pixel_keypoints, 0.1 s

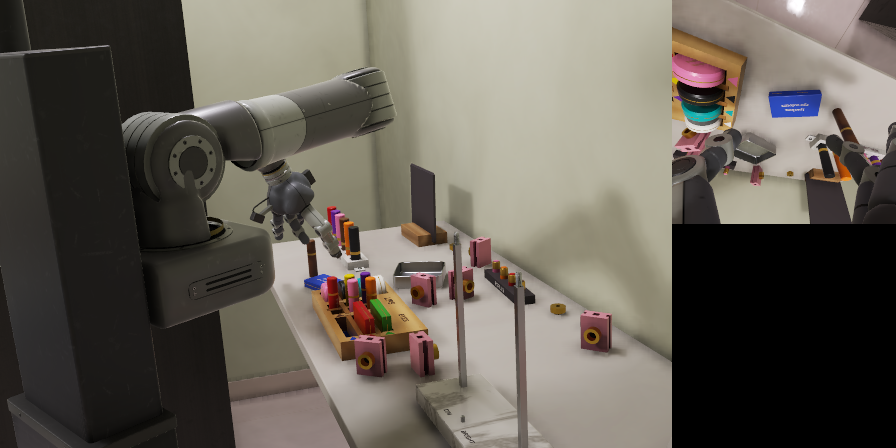R -41 40 1802, 44 78 44, -52 -18 84, 110, tips 0 -67 176, 30 124 157, 0 66 178, -30 122 160. Base. Camera 593, -8 -97 -24

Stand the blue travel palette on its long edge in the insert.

R454481509497551512462533511t500500500i500499501m500500501r500504496 B500500500
